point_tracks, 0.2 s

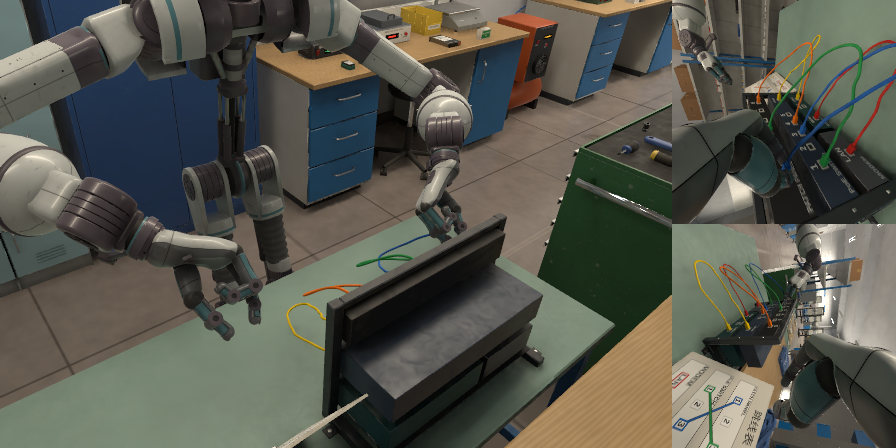R -146 144 813, 48 87 -10, 78 -37 51, 12, tips 21 35 153, 23 81 155, 9 54 93. L 268 33 1194, 51 85 -11, 77 -40 49, 0, tips 21 -45 153, 24 -74 155, 9 -55 79. Base. Camera 1710, 4 -82 -57
0: (201.4, 248.9, 0.825)
1: (228.5, 323.9, 0.805)
2: (247.3, 313.9, 0.821)
3: (0.021, 0.035, 0.153)
4: (0.023, 0.081, 0.155)
5: (0.009, 0.054, 0.093)
10: (427.5, 191.8, 1.208)
11: (459.4, 235.9, 1.199)
12: (453.4, 239.6, 1.189)
13: (0.021, -0.045, 0.153)
14: (0.024, -0.074, 0.155)
15: (0.009, -0.055, 0.079)
base: (0.000, 0.000, 0.000)

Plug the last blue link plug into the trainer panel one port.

0: (201.7, 249.2, 0.825)
1: (228.7, 324.2, 0.805)
2: (247.5, 314.2, 0.822)
3: (0.021, 0.034, 0.153)
4: (0.023, 0.082, 0.155)
10: (428.9, 192.5, 1.206)
11: (460.8, 236.6, 1.197)
12: (454.8, 240.4, 1.187)
13: (0.025, -0.072, 0.142)
14: (0.029, -0.047, 0.144)
15: (0.009, -0.056, 0.079)
